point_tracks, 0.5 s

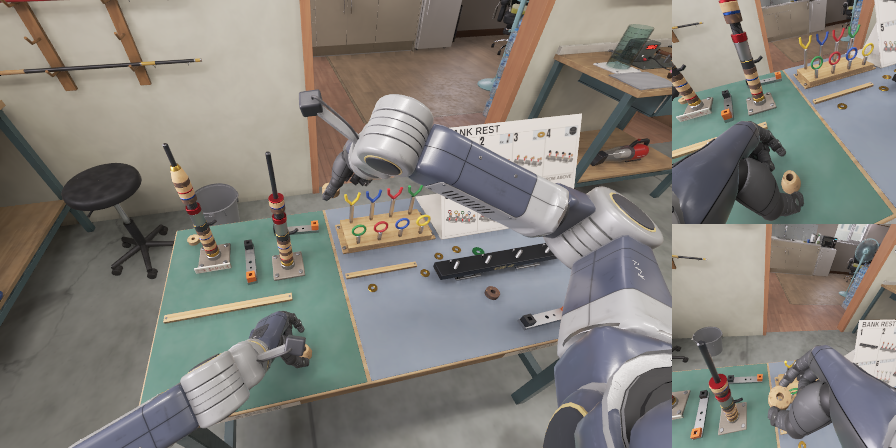R -7 -68 556, -44 53 72, 30 -67 67, 16, tips 15 24 124, 15 66 126, 7 45 63, -10 42 56, -22 42 51. L -69 239 611, 46 56 69, 20 69 -69, 34, tips 15 -13 125, 15 -81 126, 6 -44 74, -10 -40 66, -21 -39 59. Base. Head -12 45. Camera 651, 0 -70 -71
0: (365.3, 137.0, 0.469)
1: (328.2, 191.3, 0.544)
2: (334.3, 179.6, 0.568)
3: (0.015, 0.024, 0.124)
4: (0.015, 0.066, 0.126)
5: (0.007, 0.045, 0.063)
6: (-0.010, 0.042, 0.056)
7: (-0.022, 0.042, 0.051)
10: (263.1, 322.9, 0.528)
11: (302.3, 356.5, 0.592)
12: (298.9, 330.2, 0.630)
13: (0.015, -0.013, 0.125)
14: (0.015, -0.081, 0.126)
15: (0.006, -0.044, 0.074)
16: (-0.010, -0.040, 0.066)
17: (-0.021, -0.039, 0.059)
base: (0.000, 0.000, 0.000)
head: (-0.208, 0.787)

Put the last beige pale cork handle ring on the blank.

0: (317.5, 79.4, 0.465)
1: (287.4, 143.8, 0.535)
2: (289.3, 137.6, 0.550)
3: (0.016, 0.036, 0.122)
4: (0.017, 0.054, 0.123)
6: (-0.011, 0.042, 0.057)
7: (-0.021, 0.041, 0.051)
10: (263.0, 322.9, 0.528)
11: (302.2, 356.4, 0.592)
12: (298.8, 330.1, 0.630)
17: (-0.022, -0.039, 0.060)
